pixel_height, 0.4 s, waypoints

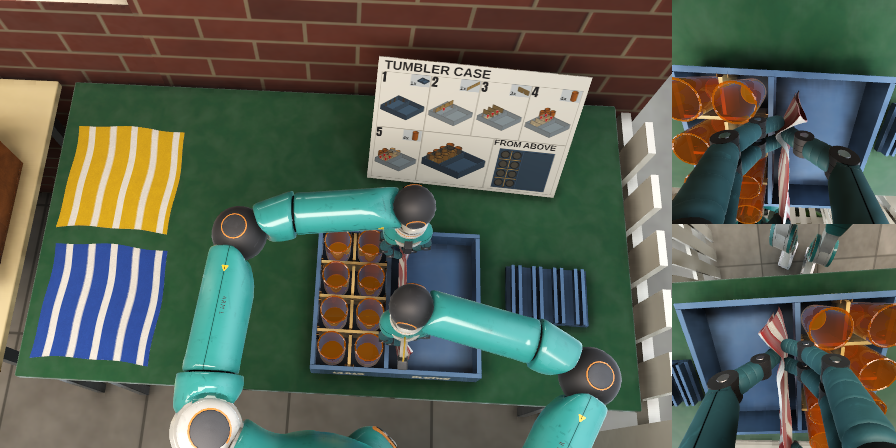R 112 1327 247, 1 100 -1, -100 1 6, 0, tips 0 -11 146, 12 5 147, -12 4 147. L 121 1328 421, 0 100 0, 100 0 -6, 0, tips 0 6 142, 12 -8 145, -12 -8 145. Base. Camera 1461, -1 94 34, 100 1 0

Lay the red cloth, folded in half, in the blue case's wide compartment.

R429342074500500500501t500525487i500480490m500481490 L429258073t500487493i500512495m500513494 B500500500
